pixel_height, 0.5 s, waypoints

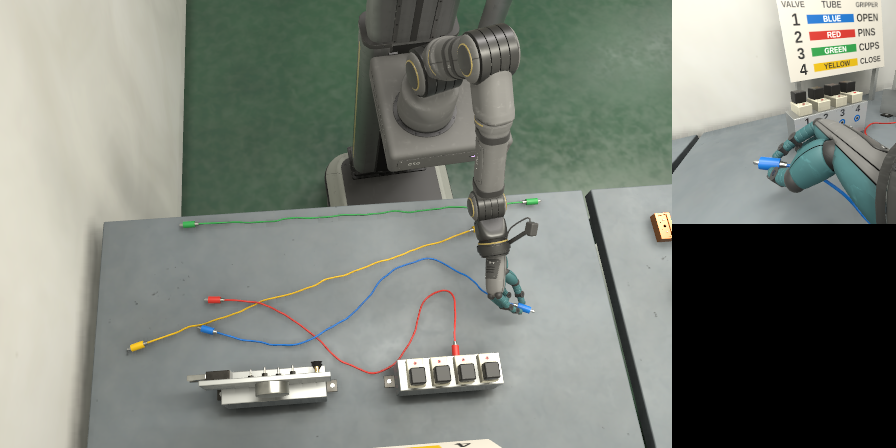R 369 1206 308, 64 59 -49, -56 -8 -82, 3, tips 13 27 104, 18 48 105, 5 38 53. Base. Camera 1282, 0 93 37, 100 0 0

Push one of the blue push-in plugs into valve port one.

R487312075506569498497t505519493i499483492m500500500 B500500499
